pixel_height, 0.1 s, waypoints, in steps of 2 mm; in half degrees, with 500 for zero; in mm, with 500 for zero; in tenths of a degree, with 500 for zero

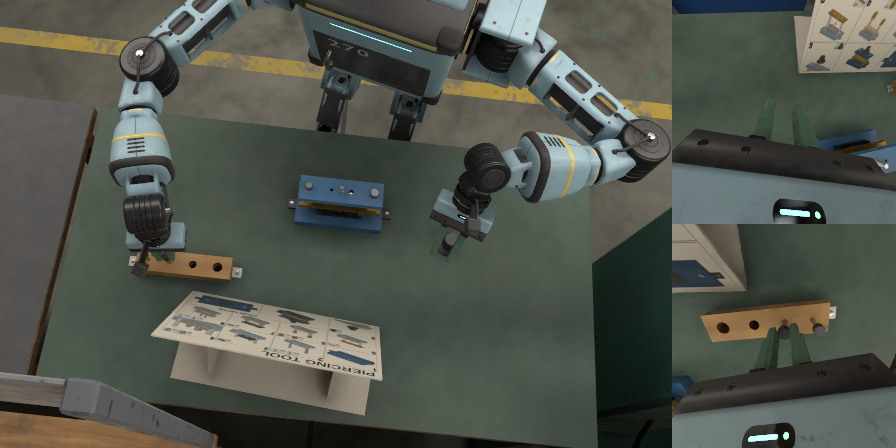R -289 1409 437, 0 100 -7, -100 0 -3, 17. L 284 1283 414, -25 82 -52, -90 0 43, 25. Base. Camera 2349, 5 94 34, 100 -5 0

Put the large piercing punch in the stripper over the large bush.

R162250485500500501483 L442251533500502500500 B500500500
